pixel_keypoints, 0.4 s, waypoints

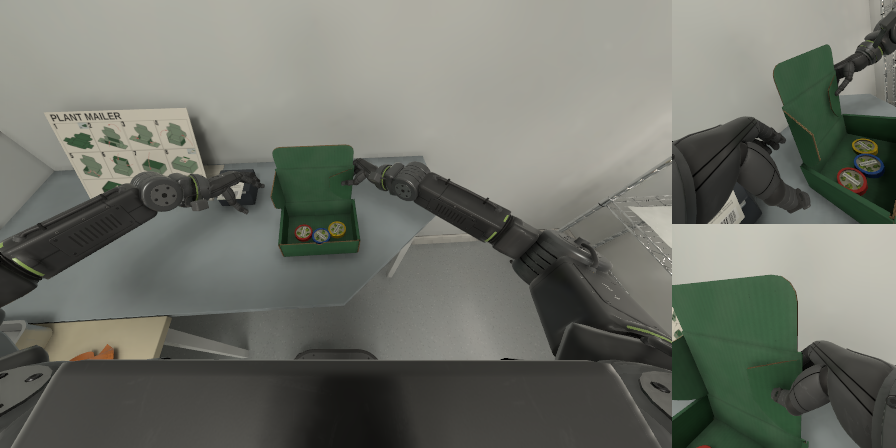R 23 -124 643, -72 36 60, -14 -91 38, 2, tips 14 33 103, 17 47 105, 3 46 104, -10 45 101, -23 44 92. L -222 -69 591, 43 44 79, -39 88 -28, 68, tips 13 -1 105, 17 -82 106, 3 -80 105, -11 -80 103, -24 -81 90. Base. Head 0 56. Camera 638, 0 -56 -83

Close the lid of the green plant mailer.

R542414486508444497506438489t498516494i499487495m500496498r500500500l500500500 L396409544428468537439422536t500502500i500500499m500500500r500500500l500500500 B500500500
